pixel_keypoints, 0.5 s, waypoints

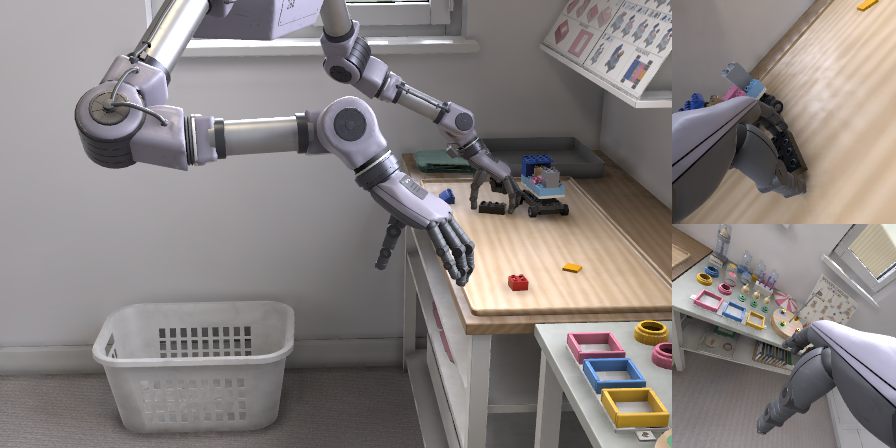R 120 59 1247, 1 94 34, 95 9 -29, 96, tips 15 -12 123, 26 105 124, 5 106 125, -16 106 122, -40 102 103. L 386 -44 2214, 1 94 34, -95 -9 29, 75, tips 15 -2 125, 25 -92 125, 5 -92 125, -11 -40 66, -27 -38 60. Base. Camera 732, -1 -94 -34

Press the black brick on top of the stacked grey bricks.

R587438500t500500500 L657402500637470499672474501t500496500i499507500m500505500r500500500l500500500
